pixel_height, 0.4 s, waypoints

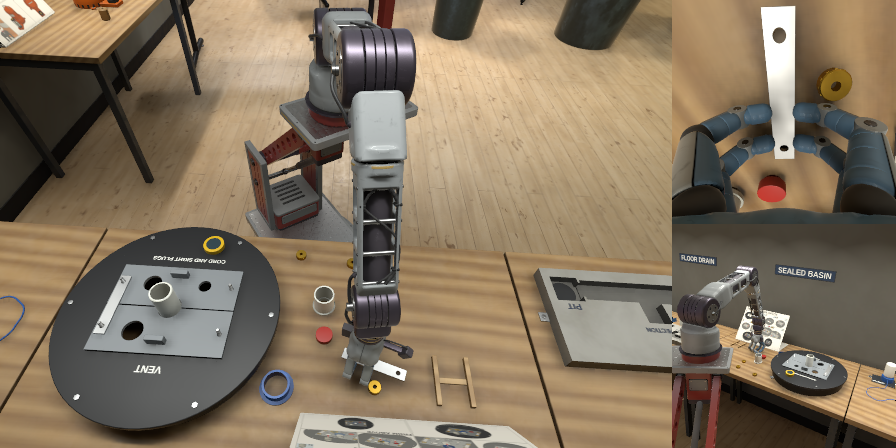R 85 832 324, 0 100 0, -36 0 -93, 18, tips 18 -18 130, 18 16 130, -18 17 130, -18 -18 130. Base. Camera 836, 2 75 66, 100 -3 0

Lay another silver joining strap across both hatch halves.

R362356022500500500485t500501499i500495498m500495498r500505498 B500500500
